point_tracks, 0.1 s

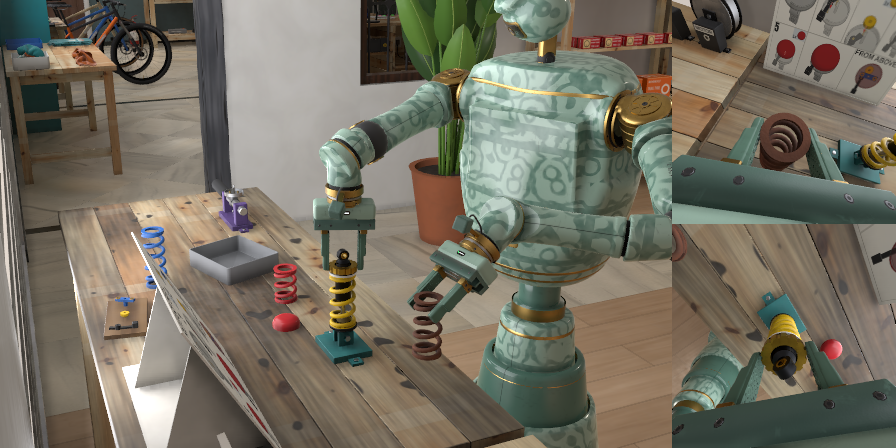R 13 72 1488, -1 94 34, -100 1 -7, 53. L 150 140 1336, -69 71 -17, -50 -28 82, 51. Base. Camera 745, -1 -94 -33
0: (343.2, 200.7, 1.447)
1: (361.5, 261.4, 1.490)
2: (322.6, 261.9, 1.486)
10: (471.6, 255.7, 1.357)
11: (412.5, 299.1, 1.365)
12: (437.2, 314.5, 1.307)
base: (0.000, 0.000, 0.000)

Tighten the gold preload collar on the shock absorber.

0: (343.7, 201.1, 1.447)
1: (359.0, 264.3, 1.478)
2: (327.0, 259.8, 1.497)
10: (472.0, 255.3, 1.357)
11: (414.5, 299.7, 1.361)
12: (435.8, 312.9, 1.311)
